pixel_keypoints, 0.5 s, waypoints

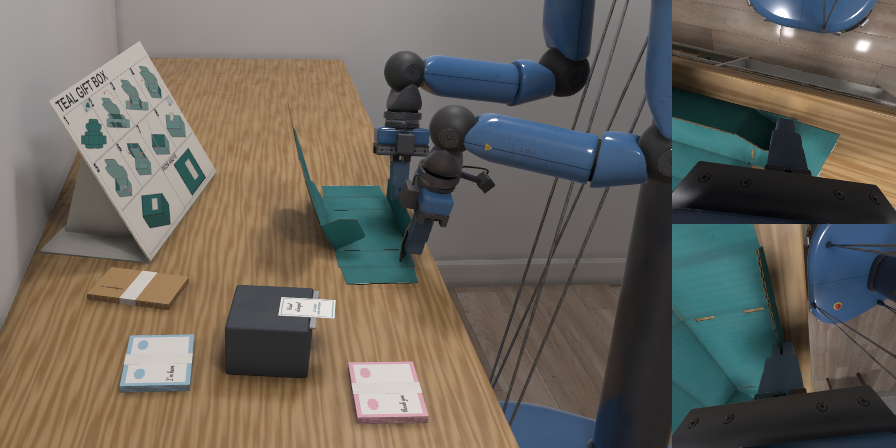R 115 -54 1689, -4 99 15, 99 2 13, 1. L 131 36 1532, -22 81 54, 8 56 -82, 0. Base. Camera 1492, 4 -91 -41

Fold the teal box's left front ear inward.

R564359500556456501564456501 L567424526549517525548507525 B500500500
